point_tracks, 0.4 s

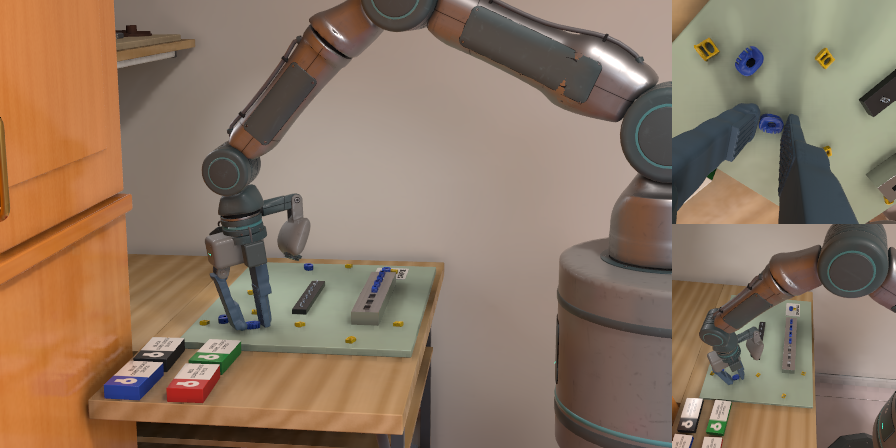R -120 149 1770, 16 95 27, 91 -24 34, 26. Base. Camera 536, -1 -98 -21
0: (245.7, 245.8, 1.738)
1: (245.7, 321.6, 1.762)
2: (272.6, 313.7, 1.777)
base: (0.000, 0.000, 0.000)

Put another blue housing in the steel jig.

0: (240.2, 235.5, 1.750)
1: (242.9, 311.4, 1.772)
2: (269.6, 303.0, 1.787)
